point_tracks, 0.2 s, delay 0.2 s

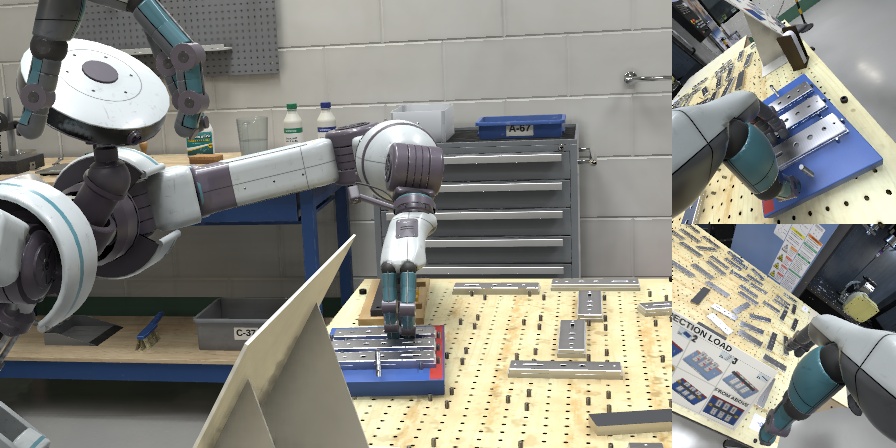R -187 -89 907, 6 98 19, 97 -1 -22, 119, tips 21 -14 152, 30 130 154, 6 130 155. L 101 152 1675, 4 98 17, 10 -18 98, 65, tips 21 -14 153, 33 -100 155, 9 -99 152. Camera 521, -6 -98 -19
0: (94.8, -32.9, 0.885)
1: (32.7, 118.3, 0.923)
2: (188.4, 112.1, 0.892)
3: (0.021, -0.014, 0.152)
4: (0.030, 0.130, 0.154)
5: (0.006, 0.130, 0.155)
10: (398.5, 245.3, 1.655)
11: (402.3, 315.0, 1.717)
12: (399.8, 329.6, 1.634)
13: (0.021, -0.014, 0.153)
14: (0.033, -0.100, 0.155)
15: (0.009, -0.099, 0.152)

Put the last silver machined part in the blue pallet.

0: (95.2, -29.8, 0.881)
1: (32.9, 121.7, 0.920)
2: (189.0, 115.8, 0.889)
10: (398.8, 249.3, 1.647)
11: (402.6, 316.7, 1.721)
12: (399.2, 336.3, 1.617)
13: (0.021, -0.013, 0.153)
14: (0.034, -0.114, 0.154)
15: (0.009, -0.128, 0.154)
